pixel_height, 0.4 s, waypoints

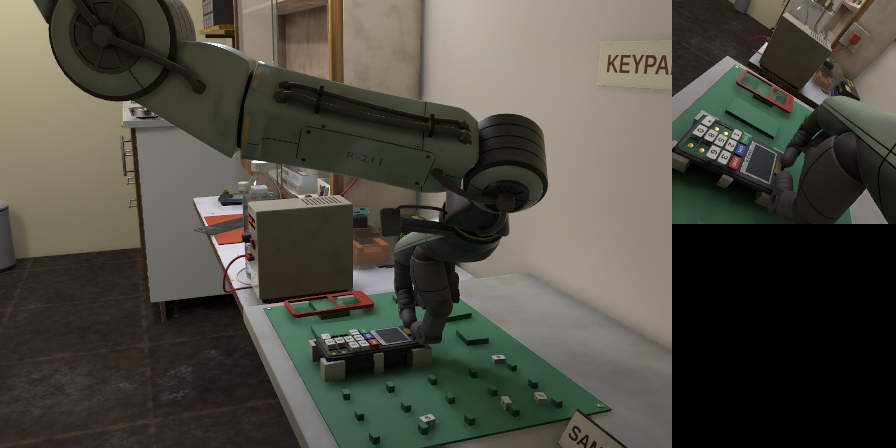R 91 318 693, -7 100 4, -19 -5 98, 0, tips 22 42 128, 24 69 131, 8 53 78, -13 50 69. Base. Camera 342, 0 26 97, 100 1 0

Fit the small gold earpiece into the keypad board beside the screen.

R415334023500500500506t500494501i500504500m500500500r500500500
